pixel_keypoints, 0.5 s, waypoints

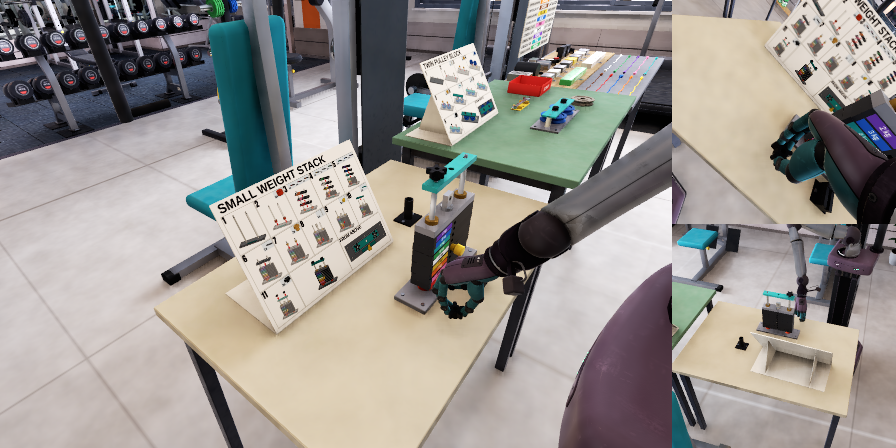R 241 171 770, 5 83 55, -89 -22 41, 14, tips 14 32 123, 21 61 126, 5 61 123, -10 42 56, -22 42 51. Base. Camera 640, -5 -83 -56

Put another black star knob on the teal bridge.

R632511445628590453617585447t505525491i499478491m501495498r500500500l500500500
